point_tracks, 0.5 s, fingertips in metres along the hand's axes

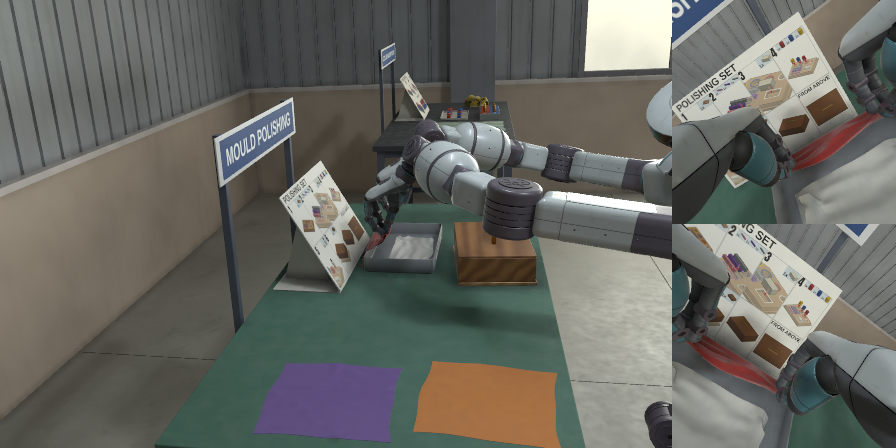R 178 -52 2087, 6 95 32, -97 -2 22, 0, tips 22 51 152, 29 68 154, 6 66 153. L 136 10 1917, 5 95 32, 97 3 -23, 0, tips 20 -51 154, 32 -58 154, 6 -60 154. Base. Camera 733, -6 -95 -31
0: (390.5, 169.5, 2.049)
1: (394.8, 206.5, 2.085)
2: (388.5, 206.4, 2.090)
3 thumb: (0.022, 0.051, 0.152)
4 index: (0.029, 0.068, 0.154)
5 middle: (0.006, 0.066, 0.153)
10: (381.1, 186.5, 1.878)
11: (385.6, 226.6, 1.915)
12: (378.7, 226.3, 1.919)
13 thumb: (0.020, -0.051, 0.154)
14 index: (0.032, -0.058, 0.154)
15 middle: (0.006, -0.060, 0.154)
base: (0.000, 0.000, 0.000)

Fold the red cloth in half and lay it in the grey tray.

0: (400.4, 176.3, 2.049)
1: (404.6, 213.2, 2.084)
2: (398.3, 213.1, 2.089)
3 thumb: (0.024, 0.069, 0.145)
4 index: (0.029, 0.054, 0.149)
5 middle: (0.006, 0.062, 0.151)
10: (391.6, 193.4, 1.878)
11: (396.1, 233.4, 1.914)
12: (389.2, 233.2, 1.918)
13 thumb: (0.024, -0.076, 0.143)
14 index: (0.029, -0.047, 0.148)
15 middle: (0.006, -0.053, 0.150)
